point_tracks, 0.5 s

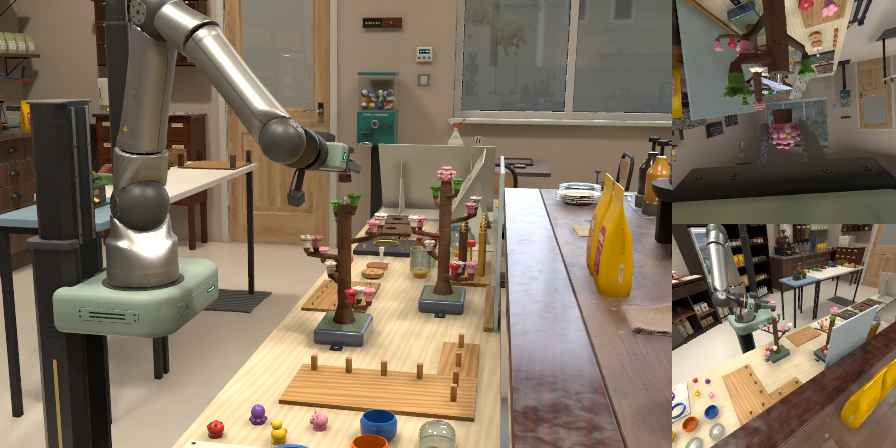R 17 -110 1489, 48 13 87, -86 -10 49, 37. Camera 526, 0 -98 -19
0: (312.7, 152.8, 1.384)
1: (357.0, 166.7, 1.474)
2: (331.2, 164.8, 1.503)

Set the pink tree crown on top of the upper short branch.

0: (313.1, 167.6, 1.390)
1: (354.8, 180.0, 1.483)
2: (333.4, 178.2, 1.506)
